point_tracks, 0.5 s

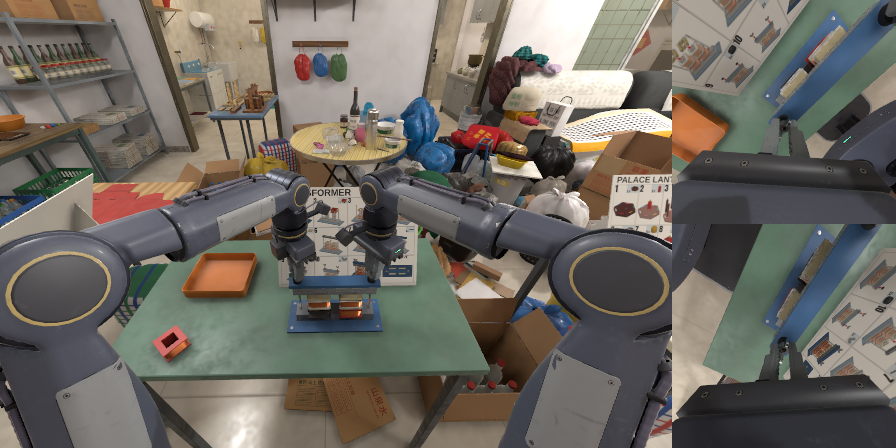R 88 111 607, 0 80 60, -62 -47 63, 12. L -92 116 606, 0 80 60, 61 48 -64, 13. Base. Camera 627, 0 -80 -60
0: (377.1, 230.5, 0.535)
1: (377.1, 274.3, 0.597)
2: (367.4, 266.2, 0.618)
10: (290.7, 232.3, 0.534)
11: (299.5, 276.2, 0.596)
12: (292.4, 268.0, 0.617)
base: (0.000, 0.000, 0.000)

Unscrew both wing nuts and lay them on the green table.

0: (377.4, 229.9, 0.533)
1: (376.3, 271.9, 0.600)
2: (368.4, 268.3, 0.610)
10: (290.4, 231.5, 0.531)
11: (298.9, 273.4, 0.598)
12: (292.5, 269.7, 0.607)
base: (0.000, 0.000, -0.001)
